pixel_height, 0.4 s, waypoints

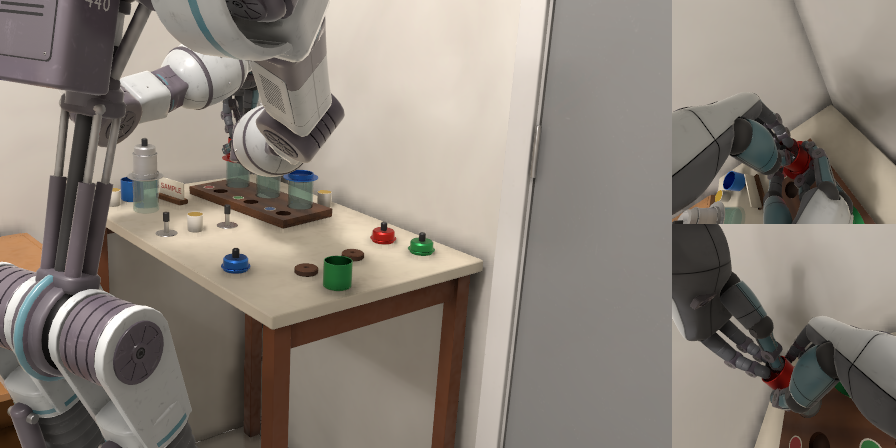R -213 466 2064, -58 37 72, 78 1 62, 30, tips 22 22 153, 23 89 155, 9 56 79. L -217 424 2064, -1 100 0, 59 1 -81, 1, tips 22 -48 152, 34 -71 154, 8 -69 153. Base. Camera 581, 1 30 95, 100 -4 0

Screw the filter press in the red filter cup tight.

R240148114499500499485t498513498i502486497m500500500 L237131154499605498499t500489497i499506498m500504499 B500500500
